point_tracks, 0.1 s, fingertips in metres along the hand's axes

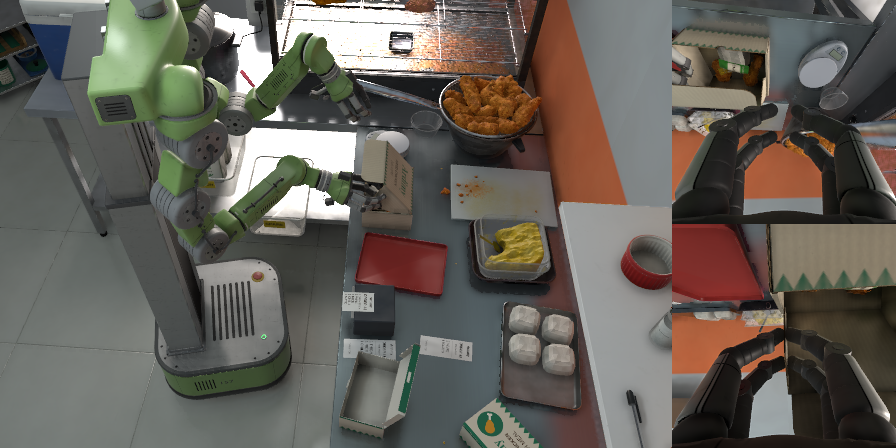R 121 -69 1710, 94 29 18, 13 -78 62, 0, tips 18 -5 146, 18 8 146, -18 10 145, -18 -4 144. L 74 -320 1755, 56 52 64, 1 -78 62, 14, tips 18 15 146, 18 -15 146, -18 -15 147, -18 15 147. Base. Camera 1391, -1 -64 -77
0: (338.0, 184.8, 1.689)
1: (378.5, 200.7, 1.704)
2: (379.1, 195.3, 1.716)
3 thumb: (0.018, -0.005, 0.146)
4 index: (0.018, 0.008, 0.146)
5 middle: (-0.018, 0.010, 0.145)
6 ring: (-0.018, -0.004, 0.144)
10: (337.3, 81.8, 1.678)
11: (361.0, 106.0, 1.766)
12: (361.1, 114.0, 1.745)
13 thumb: (0.018, 0.015, 0.146)
14 index: (0.018, -0.015, 0.146)
15 middle: (-0.018, -0.015, 0.147)
16 ring: (-0.018, 0.015, 0.147)
base: (0.000, 0.000, 0.000)

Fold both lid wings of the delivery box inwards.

0: (338.3, 184.9, 1.689)
1: (378.8, 200.8, 1.704)
2: (379.4, 195.4, 1.717)
3 thumb: (0.018, 0.003, 0.142)
4 index: (0.018, -0.004, 0.141)
5 middle: (-0.018, 0.003, 0.142)
6 ring: (-0.018, 0.008, 0.139)
10: (352.6, 67.6, 1.641)
11: (373.4, 97.5, 1.726)
12: (373.8, 104.5, 1.702)
14 index: (0.018, -0.014, 0.146)
15 middle: (-0.018, -0.016, 0.147)
16 ring: (-0.018, 0.014, 0.147)
